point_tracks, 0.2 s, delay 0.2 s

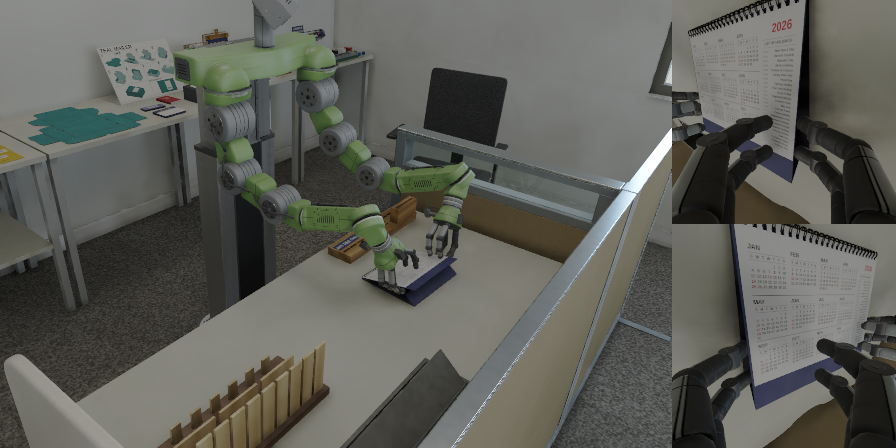R 191 149 1569, 45 62 64, 50 -77 40, 69, tips 18 -42 146, 18 43 147, -18 43 147, -18 -42 147. L 317 93 1697, -27 96 -10, 62 25 74, 24, tips 18 20 147, 18 -20 146, -18 -20 146, -18 19 146. Base. Camera 939, 4 -87 -48
0: (385.7, 250.4, 1.492)
1: (395.1, 288.1, 1.551)
2: (409.3, 262.9, 1.586)
3: (0.018, -0.042, 0.146)
4: (0.018, 0.043, 0.147)
5: (-0.018, 0.043, 0.147)
6: (-0.018, -0.042, 0.147)
10: (447.8, 216.1, 1.708)
11: (441.3, 254.8, 1.713)
12: (434.5, 251.8, 1.681)
13: (0.018, 0.020, 0.147)
14: (0.018, -0.020, 0.146)
15: (-0.018, -0.020, 0.146)
16: (-0.018, 0.019, 0.146)
base: (0.000, 0.000, 0.000)

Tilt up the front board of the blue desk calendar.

0: (376.8, 256.8, 1.478)
1: (395.8, 285.4, 1.551)
2: (404.5, 257.3, 1.571)
3: (0.018, -0.038, 0.146)
6: (-0.018, -0.042, 0.146)
10: (449.3, 216.0, 1.728)
11: (440.7, 253.4, 1.710)
12: (434.6, 248.0, 1.682)
13: (0.018, 0.017, 0.146)
16: (-0.018, 0.020, 0.146)
